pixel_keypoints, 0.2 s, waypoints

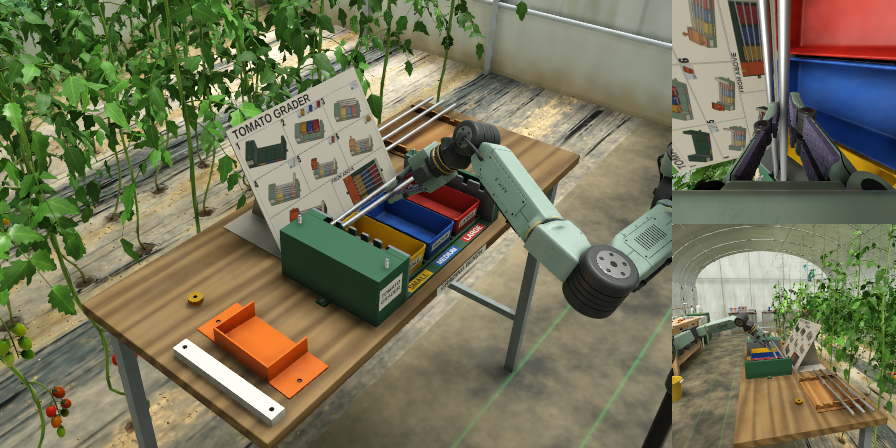R 130 -73 1526, -57 37 74, 55 83 1, 11. Base. Camera 957, 0 -81 -59

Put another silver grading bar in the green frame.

R595420504556448504560460504 B500500500
